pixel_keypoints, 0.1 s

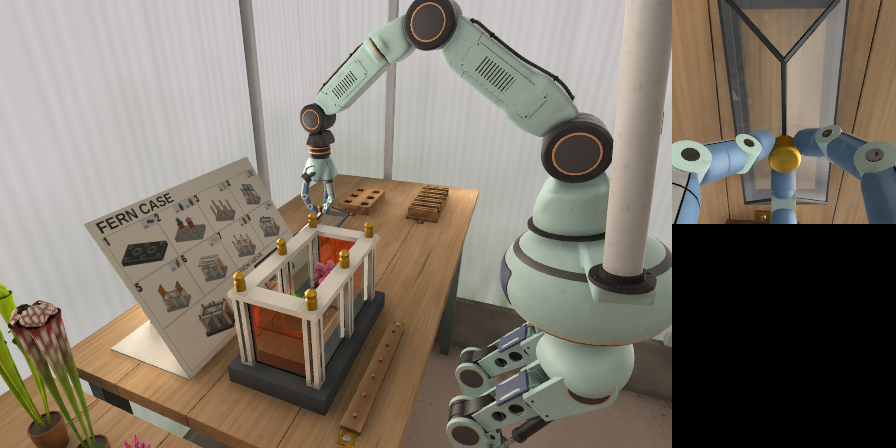R -40 -47 1099, 2 91 42, -63 -31 71, 16, tips 0 -16 146, 15 8 146, -14 7 145. Base. Camera 504, -2 -91 -42

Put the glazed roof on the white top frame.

R483408496487471501482467491t500511495i486492492m514493492 B500500500
